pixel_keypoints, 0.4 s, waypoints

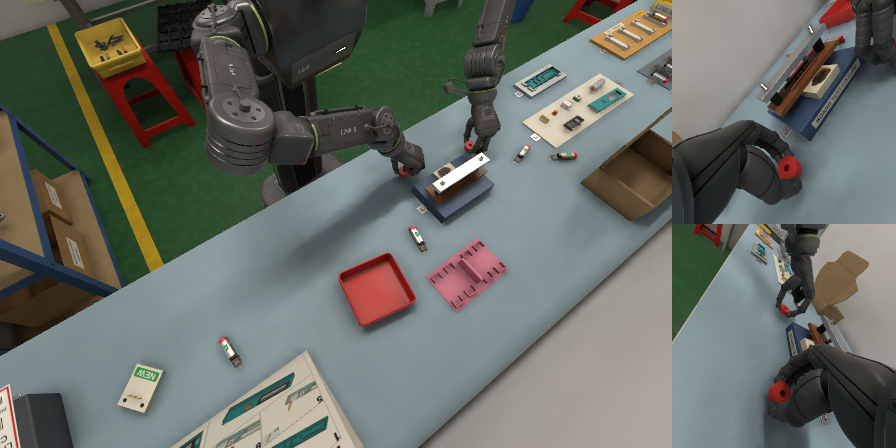R 177 -140 801, 1 46 89, 100 -4 0, 21, tips 12 22 104, 20 55 105, 5 57 105, -8 36 47, -18 35 43. L 364 -212 836, 1 46 89, -30 -84 44, 22, tips 14 -21 104, 21 -56 105, 6 -56 105, -9 -35 47, -18 -35 43. Base. Camera 675, -1 -46 -89

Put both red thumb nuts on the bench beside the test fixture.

R575373513557421511575421511t500498500i500502500m500503500r500500500l500500500 L649334512627375512635395508t500501500i500498500m500499500r500500500l500500500 B500500500
